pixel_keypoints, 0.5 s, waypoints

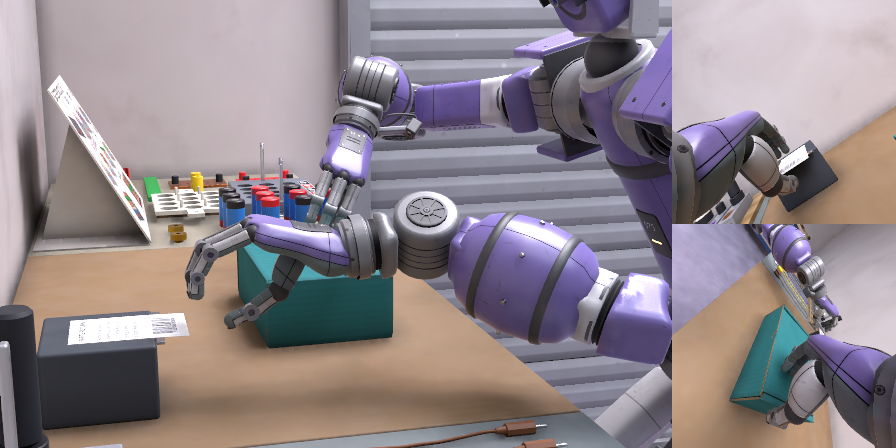R -10 4 1346, -37 90 21, -1 22 -98, 59, tips 15 10 125, 21 84 125, 4 84 125, -13 85 122. L -121 77 996, -70 71 4, 70 67 25, 35, tips 15 -22 124, 21 -72 125, 4 -72 126, -12 -72 122. Base. Camera 1197, -1 -98 -21

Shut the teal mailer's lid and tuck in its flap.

R524384500492495502491515499i500501501m500500500r500500500 L467509503397653496362602495t500500500i500500500m500500500 B500500500
